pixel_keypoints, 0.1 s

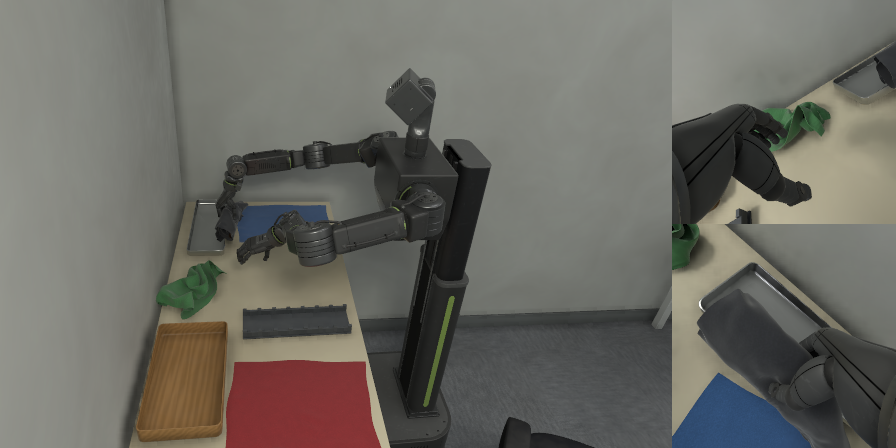R -390 -21 1894, 32 83 46, -94 34 4, 9, tips 14 31 103, 17 53 105, 3 52 105, -11 50 102, -24 49 92. L -260 105 1607, -23 69 68, 97 10 23, 60, tips 13 -3 104, 18 -76 106, 3 -76 105, -10 -76 102, -24 -77 91. Base. Camera 1069, 7 -85 -52

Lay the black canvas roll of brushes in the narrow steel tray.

R379449498394489499390491499t501510496i500491498m500497499r500499499l500500500 L422509500429549499407546501t500500500m500500500r500500500l500499500 B500500500
